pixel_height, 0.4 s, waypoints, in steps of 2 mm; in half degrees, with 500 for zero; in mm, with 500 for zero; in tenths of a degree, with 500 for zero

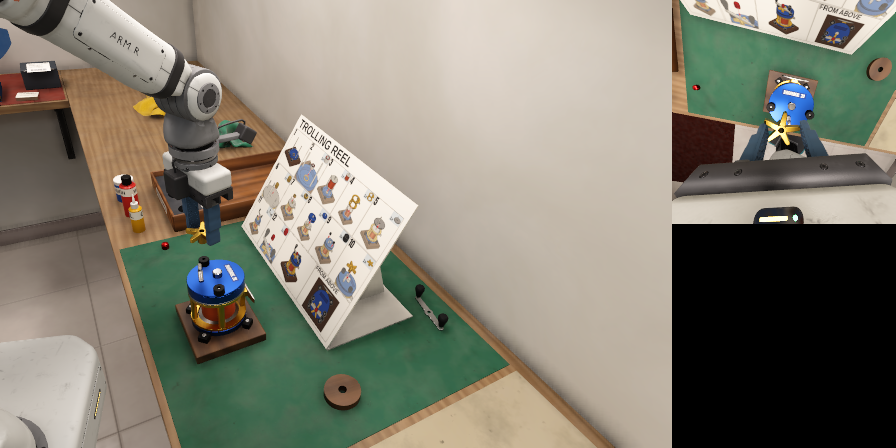R -182 439 622, 0 100 1, 73 0 -68, 45. Base. Camera 1450, 4 55 83, 100 -7 0

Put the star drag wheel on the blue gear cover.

R198246495499498500490
